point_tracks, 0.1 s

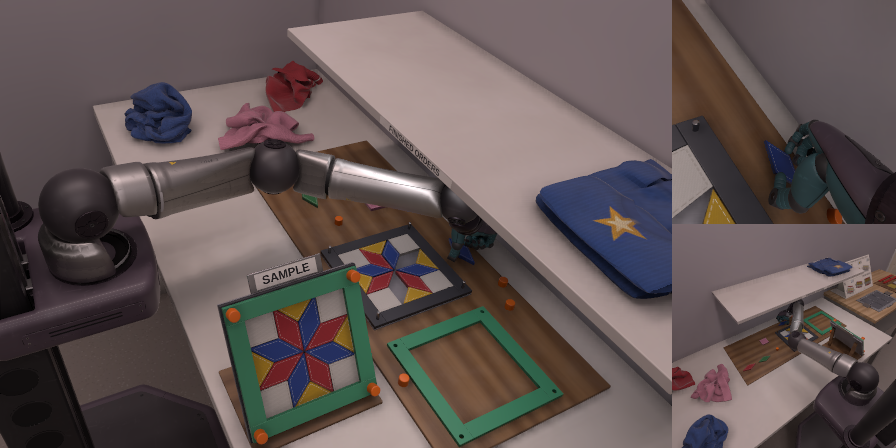R 270 60 1274, -6 77 64, 64 -46 62, 18, tips 17 23 106, 17 68 108, 6 44 74, -10 40 66, -21 39 59. Base. Camera 851, 7 -77 -64
0: (472.9, 207.2, 1.197)
1: (456.6, 255.5, 1.262)
2: (465.5, 246.7, 1.286)
3: (0.017, 0.023, 0.106)
4: (0.017, 0.068, 0.108)
5: (0.006, 0.044, 0.074)
6: (-0.010, 0.040, 0.066)
7: (-0.021, 0.039, 0.059)
base: (0.000, 0.000, 0.000)

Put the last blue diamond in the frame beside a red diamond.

0: (472.8, 207.4, 1.197)
1: (458.3, 253.9, 1.267)
2: (463.6, 248.7, 1.281)
3: (0.017, 0.026, 0.106)
4: (0.018, 0.064, 0.106)
5: (0.006, 0.044, 0.071)
6: (-0.010, 0.040, 0.063)
7: (-0.021, 0.039, 0.057)
